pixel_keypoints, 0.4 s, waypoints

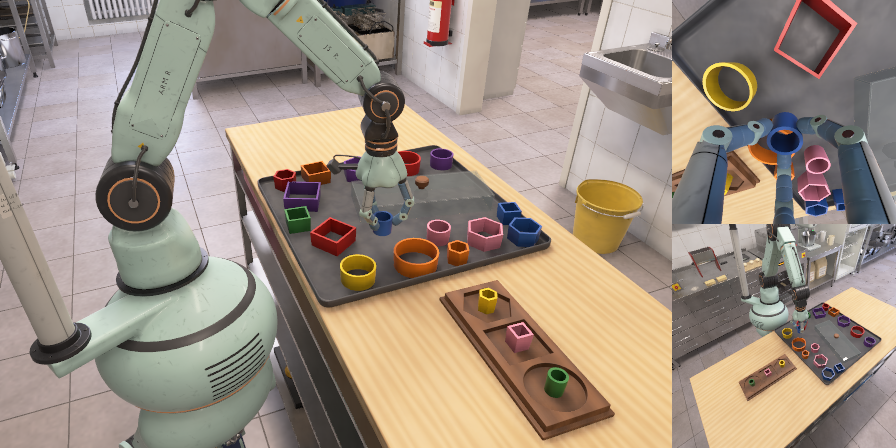R 91 -11 1097, 5 84 55, 60 -46 65, 34, tips 0 -23 145, 22 12 145, -23 13 146. Base. Camera 705, -1 -83 -56

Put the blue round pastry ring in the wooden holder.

R596459400588553409598536403t500513494i482491491m519489491 B500500500
